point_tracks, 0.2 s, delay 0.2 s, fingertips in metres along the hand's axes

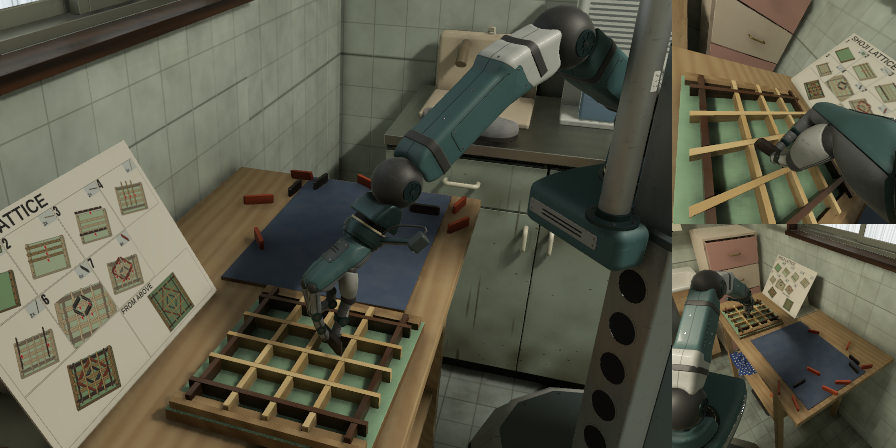R -8 156 1018, 1 95 31, -93 13 -36, 0, tips 15 38 125, 16 56 126, 6 42 63. Base. Camera 662, 1 -89 -45
0: (328.3, 252.6, 0.980)
1: (335.7, 327.7, 1.021)
2: (323.1, 330.2, 1.014)
3 thumb: (0.015, 0.038, 0.125)
4 index: (0.016, 0.056, 0.126)
5 middle: (0.006, 0.042, 0.063)
base: (0.000, 0.000, 0.000)

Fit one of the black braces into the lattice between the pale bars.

0: (328.7, 257.0, 0.983)
1: (336.2, 331.7, 1.024)
2: (323.5, 334.2, 1.017)
3 thumb: (0.017, 0.049, 0.121)
4 index: (0.018, 0.046, 0.122)
5 middle: (0.006, 0.042, 0.062)
